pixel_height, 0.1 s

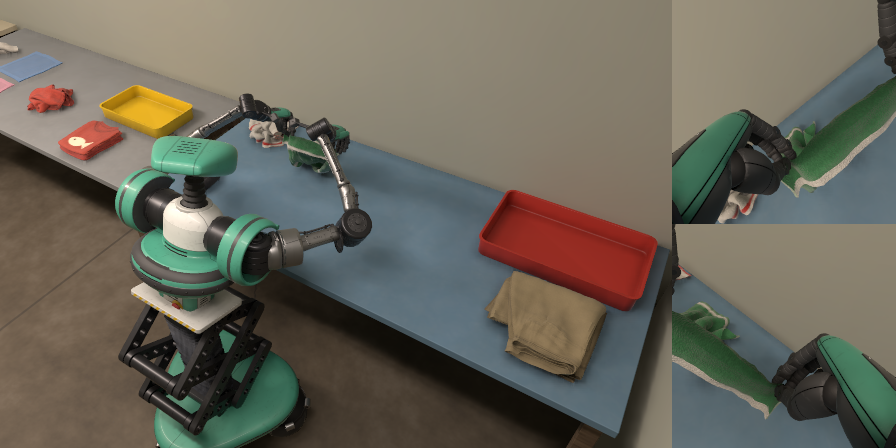R -41 1082 1531, 2 98 19, 45 -18 87, 0, tips 14 45 122, 22 56 126, 4 52 125, -12 47 122, -27 49 109. L -204 1084 1634, 17 98 9, -65 18 -74, 0, tips 14 -50 120, 24 -57 126, 4 -60 127, -13 -50 122, -27 -52 109. Base. Camera 1296, -2 68 73, 100 3 0

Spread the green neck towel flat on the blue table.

R329147234501500499500t506534478i497473487m501488494r500501500l500500500 L283131232501500499500t507471482i496523489m501517492r500499500 B500500500
